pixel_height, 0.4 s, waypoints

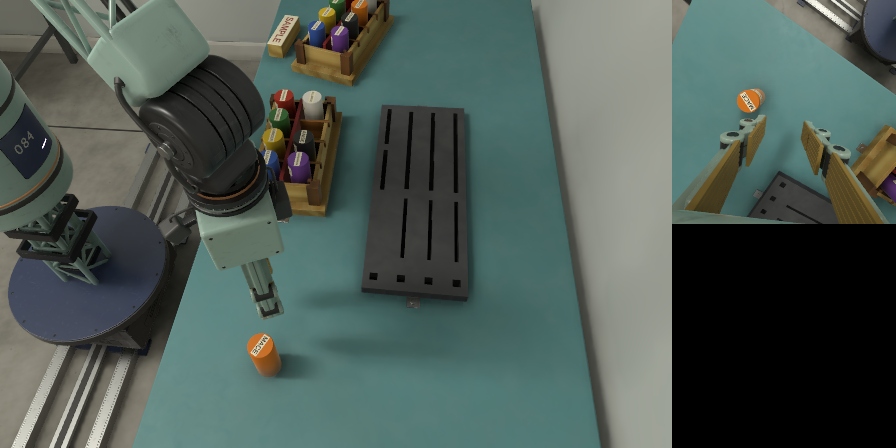R -141 660 358, 0 100 1, -30 -1 95, 59. Camera 775, -4 82 58, 100 5 0

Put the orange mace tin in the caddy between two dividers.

R255335099498510500500
